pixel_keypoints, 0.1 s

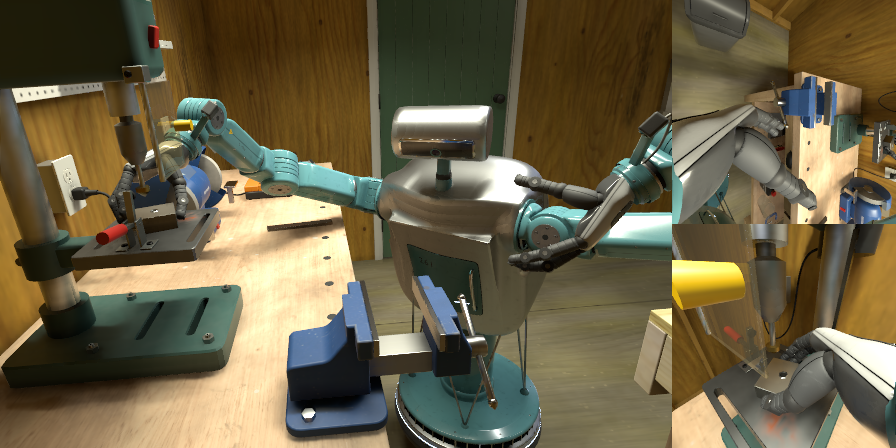R -283 -15 659, 28 90 -33, -91 14 -39, 58, tips 16 11 125, 21 85 126, 4 84 125. L 266 -5 606, -87 -4 49, 13 -98 15, 96, tips 15 12 123, 21 -106 124, 4 -106 126. Camera 431, -6 -93 -37

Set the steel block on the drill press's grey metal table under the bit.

R307393493341484486291492489t499504499i500497500m500499501 L781498500t500500500i501499500m500500500
